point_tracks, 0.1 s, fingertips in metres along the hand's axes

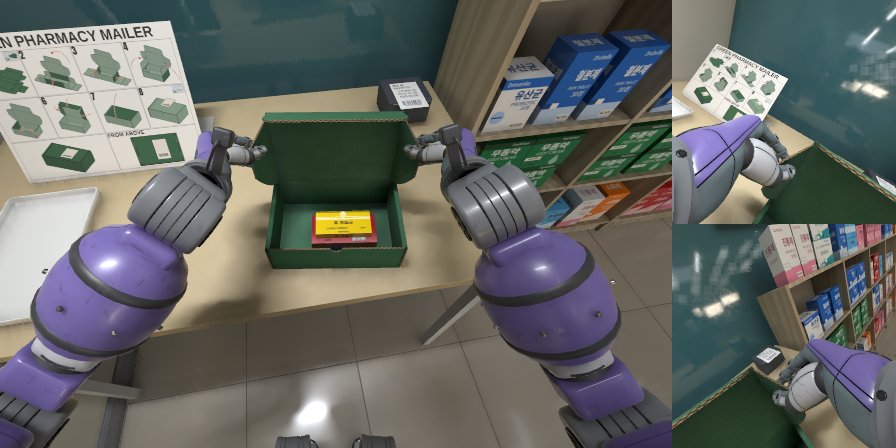R 131 -125 497, -54 -20 82, 76 -54 37, 4, tips 19 41 123, 22 61 128, 3 57 126, -12 54 121. L -131 -122 497, 54 -21 82, 76 53 -37, 3, tips 20 -43 123, 20 -63 127, 2 -59 127, -12 -55 121. Base. Head 0 56. Camera 541, 0 -56 -83
0: (480.3, 148.3, 0.399)
1: (408.2, 151.9, 0.493)
2: (417.4, 145.5, 0.502)
3 thumb: (0.019, 0.041, 0.123)
4 index: (0.022, 0.061, 0.128)
5 middle: (0.003, 0.057, 0.126)
6 ring: (-0.012, 0.054, 0.121)
10: (189.8, 151.2, 0.398)
11: (261.6, 153.7, 0.492)
12: (252.3, 147.5, 0.501)
13 thumb: (0.020, -0.043, 0.123)
14 index: (0.020, -0.063, 0.127)
15 middle: (0.002, -0.059, 0.127)
16 ring: (-0.012, -0.055, 0.121)
base: (0.000, 0.000, 0.000)
head: (0.003, 0.978)

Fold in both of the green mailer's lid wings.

0: (489.3, 143.5, 0.404)
1: (413.2, 150.9, 0.493)
2: (421.7, 143.7, 0.503)
3 thumb: (0.019, 0.039, 0.123)
4 index: (0.022, 0.063, 0.128)
5 middle: (0.003, 0.058, 0.126)
6 ring: (-0.012, 0.055, 0.121)
10: (180.7, 146.6, 0.402)
11: (257.0, 152.9, 0.491)
12: (248.2, 145.6, 0.502)
13 thumb: (0.020, -0.041, 0.123)
14 index: (0.019, -0.064, 0.127)
15 middle: (0.002, -0.061, 0.127)
16 ring: (-0.012, -0.057, 0.121)
head: (0.004, 0.978)
